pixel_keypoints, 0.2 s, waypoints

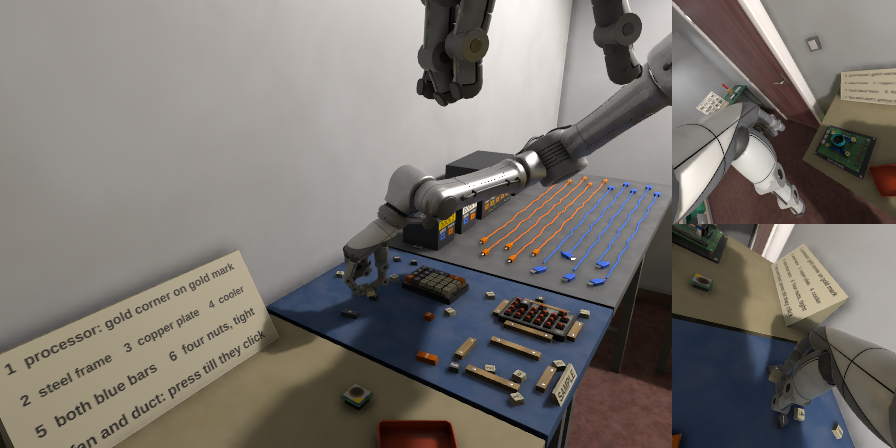R 65 137 991, 4 93 37, -95 15 -29, 3, tips 17 36 122, 18 65 124, 7 47 73, -11 45 65. L 116 -92 278, 4 93 36, 95 -15 28, 104, tips 9 10 133, 25 -112 135, 6 -113 135, -11 -113 131. Base. Camera 542, -4 -93 -36

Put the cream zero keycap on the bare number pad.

R580523469582602471576606468t500503499i500497499m500500500r500499501 L721062499777259500602278499 B500500501
